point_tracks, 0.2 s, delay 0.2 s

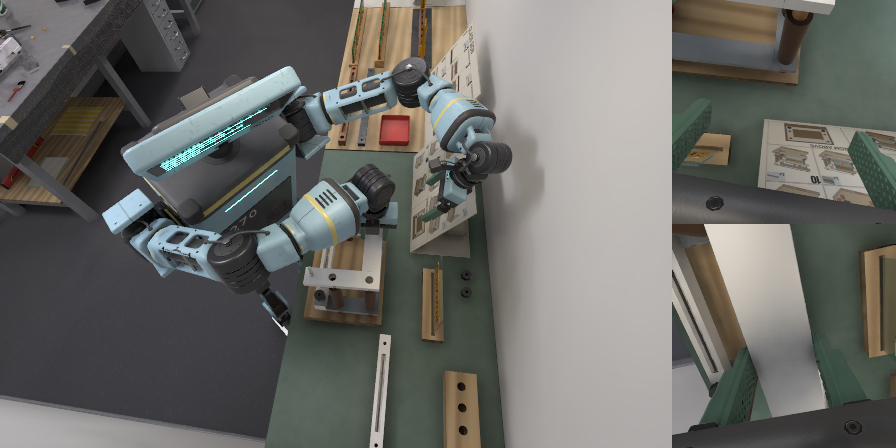R 98 28 919, 10 52 85, 99 6 -15, 45. L 245 -65 941, -41 37 83, 24 -84 49, 110. Base. Camera 1084, -9 -52 -85
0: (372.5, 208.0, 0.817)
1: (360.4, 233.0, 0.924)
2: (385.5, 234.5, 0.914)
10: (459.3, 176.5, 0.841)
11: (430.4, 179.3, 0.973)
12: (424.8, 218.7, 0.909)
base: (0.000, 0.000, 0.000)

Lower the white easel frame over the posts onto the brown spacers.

0: (372.9, 209.0, 0.820)
1: (362.5, 233.9, 0.926)
2: (383.7, 235.2, 0.918)
10: (459.3, 176.6, 0.841)
11: (430.3, 179.4, 0.973)
12: (424.7, 218.7, 0.909)
